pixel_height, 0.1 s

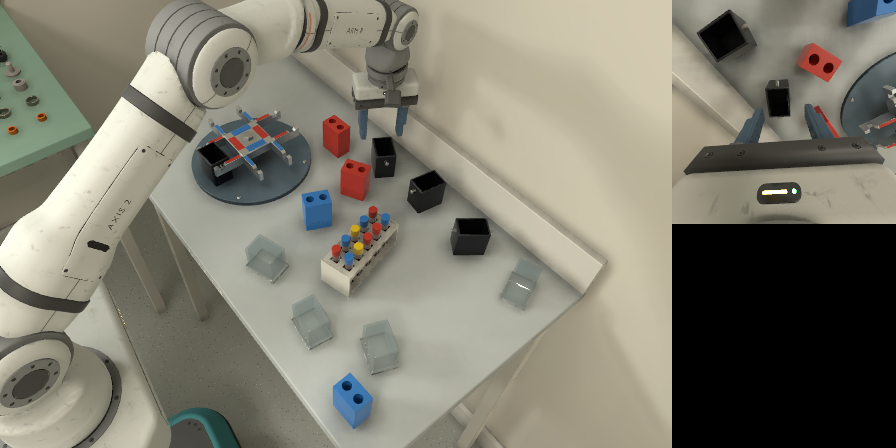R 89 713 789, 0 100 0, -99 0 -14, 58. Base. Camera 818, 0 79 62, 100 -1 0

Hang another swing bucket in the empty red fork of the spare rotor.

R384135090500502500500 B500500500
